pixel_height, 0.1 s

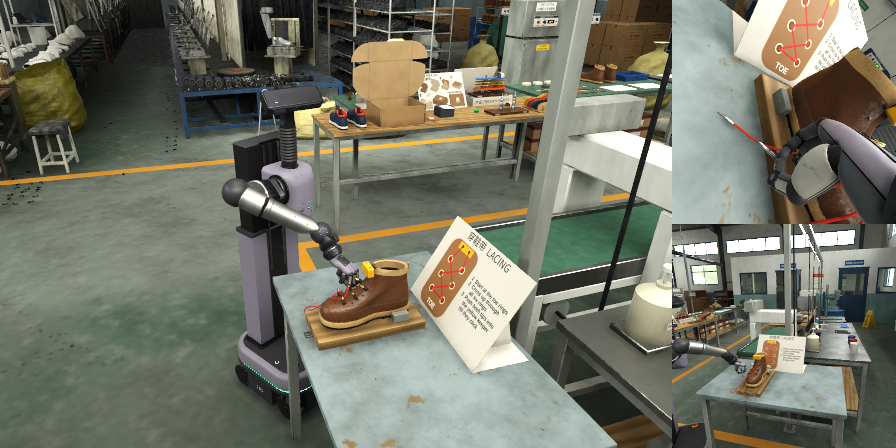R 35 903 1366, -1 100 -4, 85 -1 -53, 0, tips 14 32 90, 16 44 91, 6 37 58, -8 35 51. Base. Camera 968, 0 44 90, 100 1 0

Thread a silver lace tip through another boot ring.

R344275113504542495500t500502499i500498499m500500500r500500501 B500500500
